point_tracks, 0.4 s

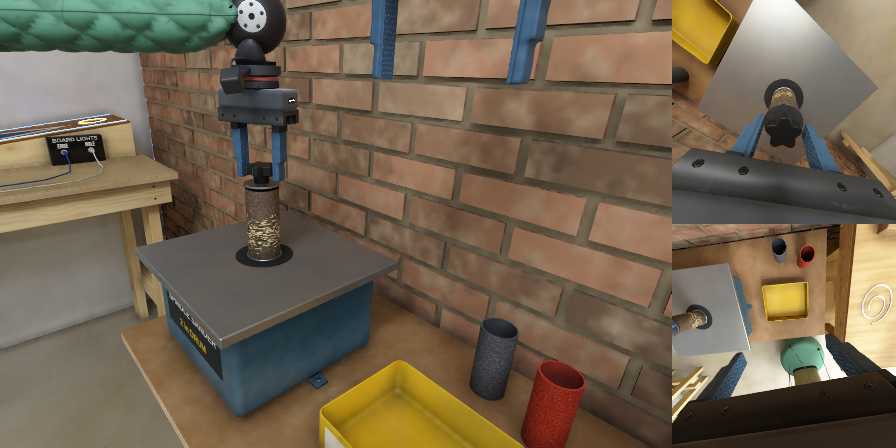R 88 -130 319, -3 93 36, 75 26 -61, 110. L -117 -83 604, -3 93 36, -92 -17 36, 54. Base. Camera 460, 3 -93 -36
0: (464.6, -117.4, 0.276)
1: (378.4, 64.3, 0.359)
2: (525.7, 66.2, 0.279)
10: (256.1, 87.7, 0.561)
11: (240.2, 166.8, 0.618)
12: (280.3, 172.3, 0.591)
base: (0.000, 0.000, 0.000)

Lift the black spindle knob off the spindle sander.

0: (464.9, -117.5, 0.276)
1: (378.5, 64.2, 0.359)
2: (525.8, 66.2, 0.280)
10: (256.9, 87.8, 0.562)
11: (251.8, 166.2, 0.624)
12: (269.2, 172.9, 0.586)
